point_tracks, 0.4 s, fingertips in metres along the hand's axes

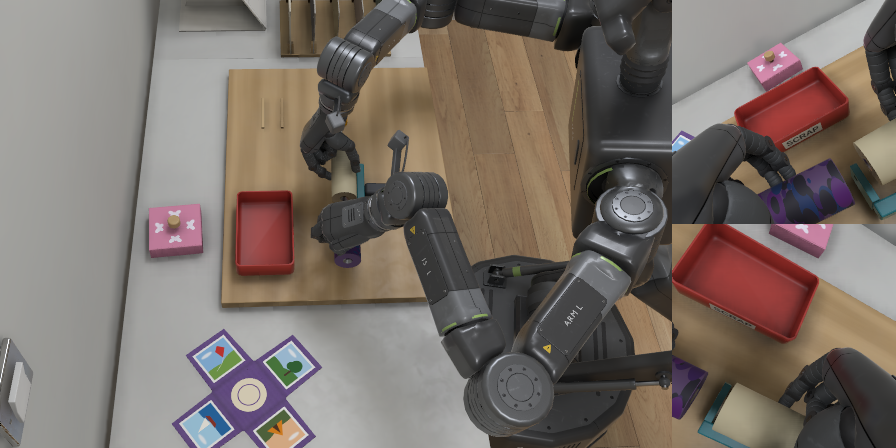R 8 -95 1368, 45 62 65, -89 22 41, 24, tips 15 20 124, 15 72 125, 7 45 63, -10 43 56, -22 42 51. L 18 16 1296, 4 34 94, 100 -4 -3, 37, tips 15 -21 124, 24 -73 125, 7 -74 125, -11 -42 56, -22 -42 51. Camera 1160, 4 -57 -82
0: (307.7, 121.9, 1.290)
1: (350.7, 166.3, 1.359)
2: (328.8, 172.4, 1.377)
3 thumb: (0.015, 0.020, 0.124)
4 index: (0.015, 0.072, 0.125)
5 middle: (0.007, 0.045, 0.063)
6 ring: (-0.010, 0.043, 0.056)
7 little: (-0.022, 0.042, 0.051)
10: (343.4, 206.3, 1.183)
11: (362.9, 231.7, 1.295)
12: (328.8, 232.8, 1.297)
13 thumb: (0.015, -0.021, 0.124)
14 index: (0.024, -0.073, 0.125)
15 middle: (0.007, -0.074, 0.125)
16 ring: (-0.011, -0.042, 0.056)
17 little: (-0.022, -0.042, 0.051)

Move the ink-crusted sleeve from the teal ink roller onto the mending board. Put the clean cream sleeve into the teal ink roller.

0: (305.8, 125.0, 1.296)
1: (344.7, 170.4, 1.367)
2: (330.7, 174.2, 1.379)
3 thumb: (0.017, 0.045, 0.117)
4 index: (0.019, 0.045, 0.117)
5 middle: (0.007, 0.044, 0.063)
7 little: (-0.021, 0.041, 0.052)
10: (341.7, 215.4, 1.204)
11: (356.7, 239.7, 1.316)
12: (331.8, 240.6, 1.318)
13 thumb: (0.017, -0.046, 0.117)
14 index: (0.023, -0.060, 0.122)
15 middle: (0.006, -0.061, 0.121)
16 ring: (-0.011, -0.043, 0.056)
